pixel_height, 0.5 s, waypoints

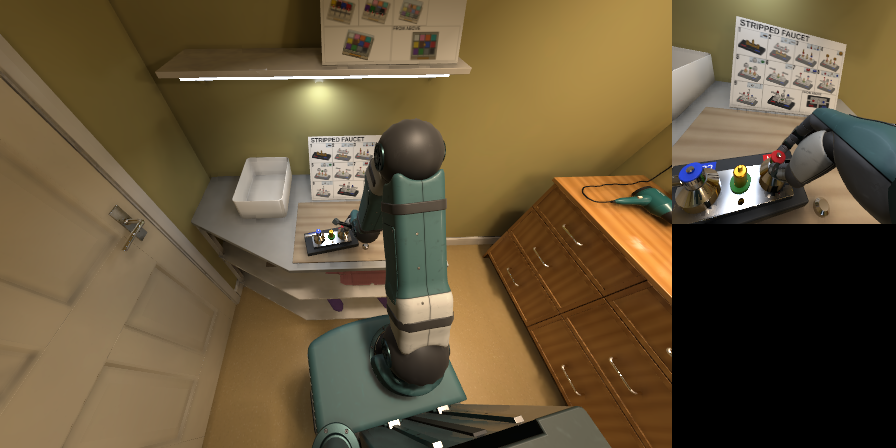R 34 712 552, -43 88 20, 39 -1 92, 7, tips 14 31 124, 16 61 125, 7 44 64. Base. Head -12 52. Camera 821, 0 78 62, 100 0 0

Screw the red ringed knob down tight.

R344226107525530544493t502511497i502489497m500500499 B500500500
